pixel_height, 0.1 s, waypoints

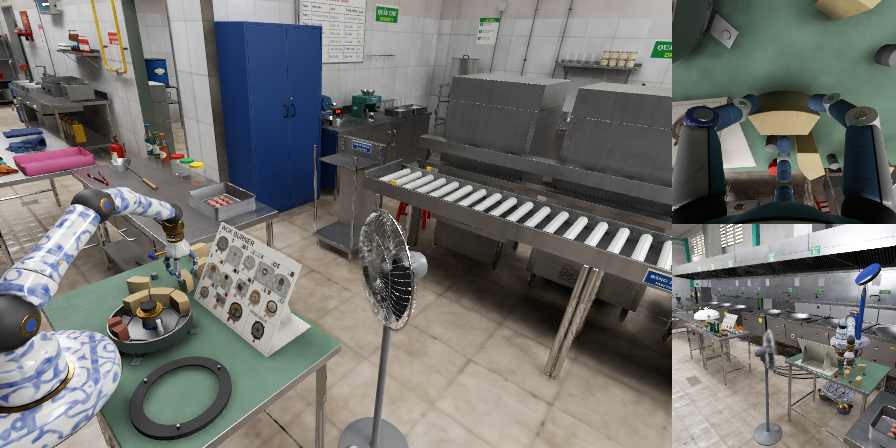R -557 817 1209, 0 100 0, -22 0 98, 63, tips 0 -40 147, 34 20 147, -35 20 146. Base. Camera 880, 1 44 90, 100 -3 0

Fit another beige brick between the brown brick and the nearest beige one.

R181274057500500500490t500505500i495497500m504498500 B500500500
